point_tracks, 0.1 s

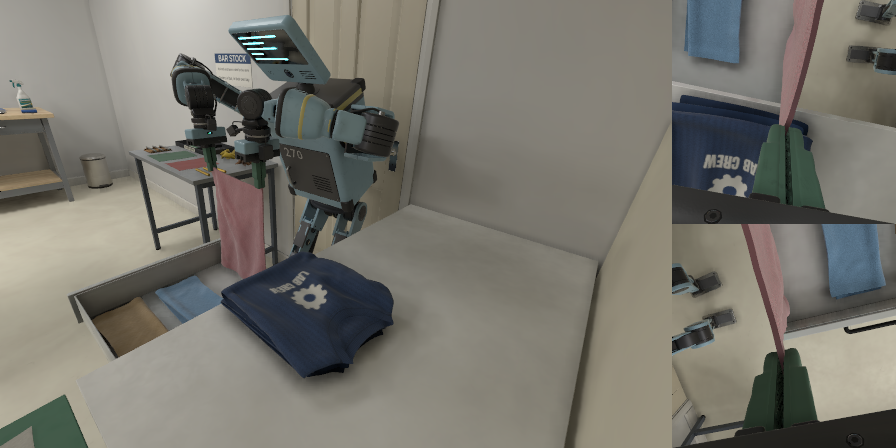R -401 -185 1020, 4 93 36, -66 30 -69, 3. L -212 -113 877, -6 89 45, 66 -30 69, 2. Base. Camera 1353, 4 -90 -43
0: (204.1, 127.2, 0.977)
1: (214.4, 165.3, 1.027)
2: (207.9, 166.5, 1.012)
10: (256.5, 138.8, 0.824)
11: (261.8, 181.6, 0.884)
12: (255.4, 183.3, 0.870)
base: (0.000, 0.000, 0.000)

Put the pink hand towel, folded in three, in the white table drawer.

0: (198.9, 131.5, 0.969)
1: (209.5, 169.6, 1.019)
2: (202.9, 170.9, 1.004)
10: (250.8, 143.7, 0.815)
11: (256.4, 186.7, 0.876)
12: (250.3, 188.3, 0.862)
